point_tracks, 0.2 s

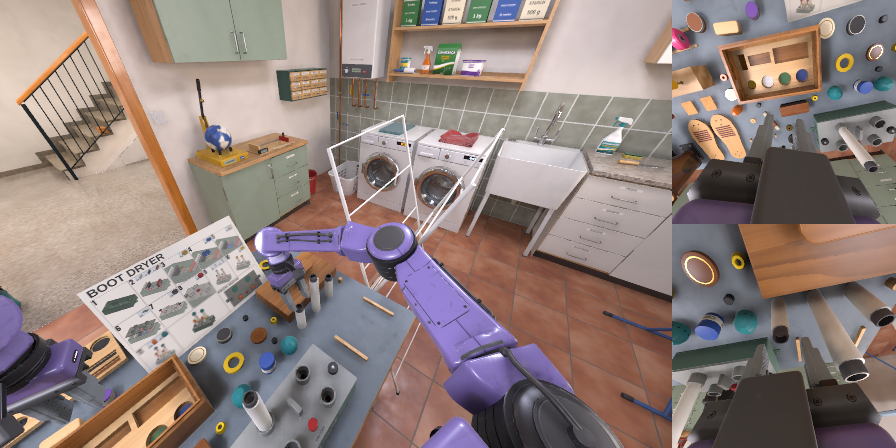R -114 231 712, 28 87 40, 59 -48 65, 48. L -405 284 370, 0 80 60, 86 -30 40, 30. Base. Camera 742, 0 -80 -59
0: (283.1, 267.5, 0.664)
1: (289.6, 307.0, 0.690)
2: (305.0, 291.5, 0.734)
10: (18.0, 370.5, 0.298)
11: (99.3, 393.3, 0.380)
12: (58.2, 412.4, 0.360)
base: (0.000, 0.000, 0.000)

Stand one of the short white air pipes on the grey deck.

0: (284.1, 274.1, 0.674)
1: (290.5, 312.8, 0.699)
2: (305.7, 297.1, 0.743)
10: (17.8, 370.7, 0.298)
11: (99.2, 393.4, 0.380)
12: (58.1, 412.6, 0.360)
